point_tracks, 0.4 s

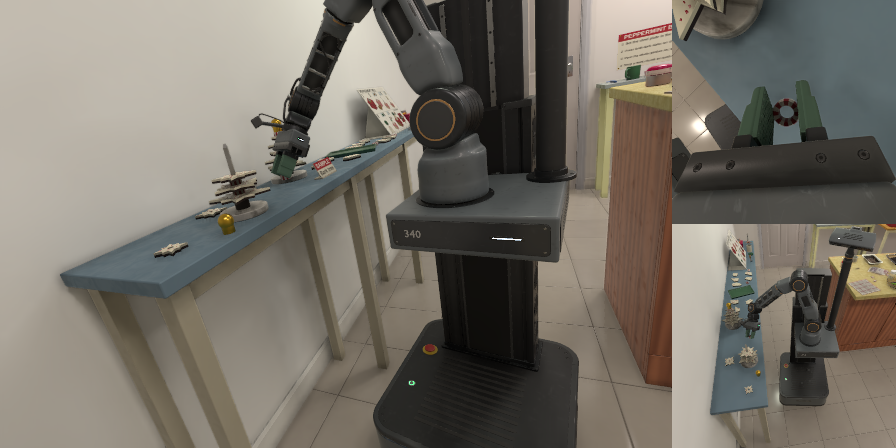R -142 -138 874, -31 95 -2, -55 -16 82, 26. Base. Camera 1042, -20 -93 -32
0: (295.1, 127.3, 0.877)
1: (284.7, 170.7, 0.855)
2: (277.4, 170.2, 0.893)
base: (0.000, 0.000, 0.000)

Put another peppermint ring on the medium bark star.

0: (270.5, 97.8, 0.803)
1: (258.3, 144.5, 0.782)
2: (251.8, 145.1, 0.818)
